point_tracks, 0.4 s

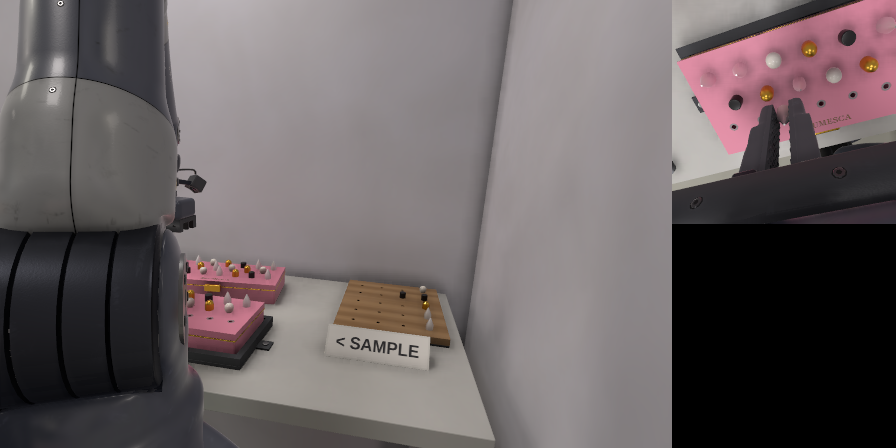R -287 76 605, -5 98 20, 98 8 -15, 11. Base. Camera 1174, 6 -98 -19
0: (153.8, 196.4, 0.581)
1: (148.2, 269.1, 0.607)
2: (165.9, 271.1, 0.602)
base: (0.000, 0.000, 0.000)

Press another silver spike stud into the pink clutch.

0: (106.2, 200.7, 0.569)
1: (104.7, 275.0, 0.594)
2: (116.0, 276.4, 0.591)
